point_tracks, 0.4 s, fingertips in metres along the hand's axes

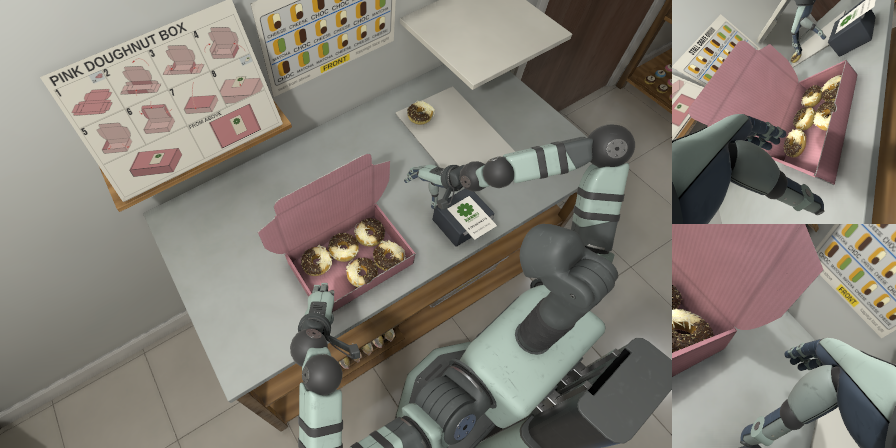R 230 -85 1276, -15 51 85, -62 -72 32, 81, tips 13 -12 102, 17 91 103, 4 92 104, -11 92 101. L -18 199 1072, 8 33 94, -7 94 -33, 79, tips 13 7 104, 18 -84 106, 3 -85 106, -11 -86 102. Base. Camera 1987, -7 -50 -86
0: (434.2, 164.3, 1.174)
1: (432.6, 204.5, 1.260)
2: (407.4, 178.7, 1.292)
3 thumb: (0.013, -0.012, 0.102)
4 index: (0.017, 0.091, 0.103)
5 middle: (0.004, 0.092, 0.104)
6 ring: (-0.011, 0.092, 0.101)
10: (321.8, 301.0, 0.959)
11: (325.6, 332.4, 1.056)
12: (328.7, 288.9, 1.088)
13 thumb: (0.013, 0.007, 0.104)
14 index: (0.018, -0.084, 0.106)
15 middle: (0.003, -0.085, 0.106)
16 ring: (-0.011, -0.086, 0.102)
base: (0.000, 0.000, 0.000)

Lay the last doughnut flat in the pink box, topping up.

0: (442.4, 144.1, 1.193)
1: (434.2, 183.0, 1.287)
2: (418.4, 152.4, 1.317)
5 middle: (0.004, 0.093, 0.104)
10: (321.8, 300.9, 0.960)
11: (325.6, 332.3, 1.056)
12: (328.7, 289.0, 1.088)
13 thumb: (0.013, 0.006, 0.105)
14 index: (0.018, -0.086, 0.105)
15 middle: (0.003, -0.084, 0.106)
